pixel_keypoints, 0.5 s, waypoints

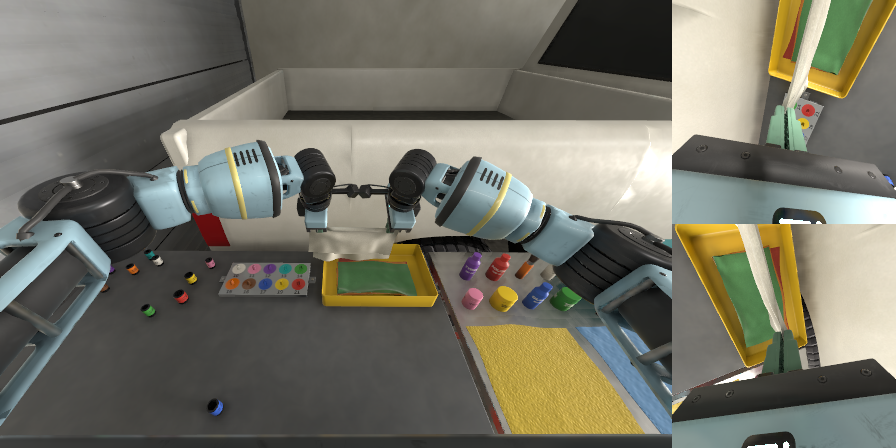R 147 10 607, 0 51 86, 0 -86 51, 2. L -44 8 606, 0 50 87, 0 87 -50, 3. Base. Head 0 40. Camera 635, 0 -77 -64

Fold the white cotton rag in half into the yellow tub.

R564465500553511496552497503 L480464500483511497483496503 B504446500 E500500
